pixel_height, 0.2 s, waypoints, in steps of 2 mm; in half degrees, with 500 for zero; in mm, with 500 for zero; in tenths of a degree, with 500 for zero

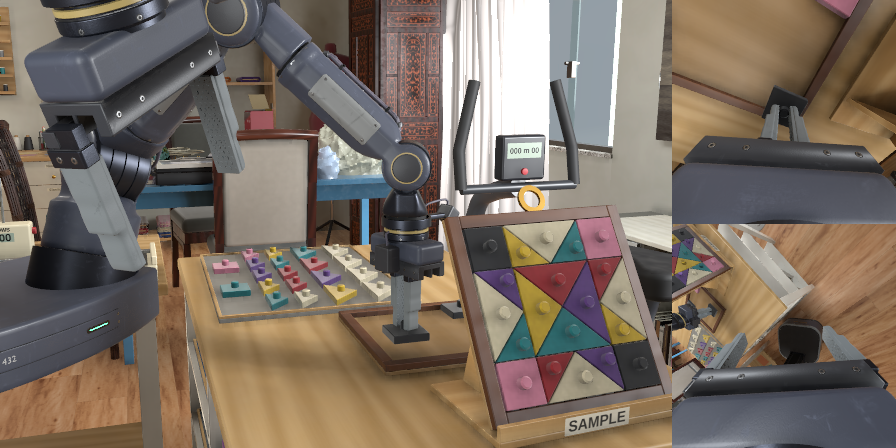R -104 72 464, 19 92 34, -41 39 -82, 110. L 98 330 978, 0 100 0, 56 0 -83, 14. Base. Camera 1197, 0 19 98, 100 1 0

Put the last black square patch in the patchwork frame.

R180198562 L404323430500501500497 B500500499
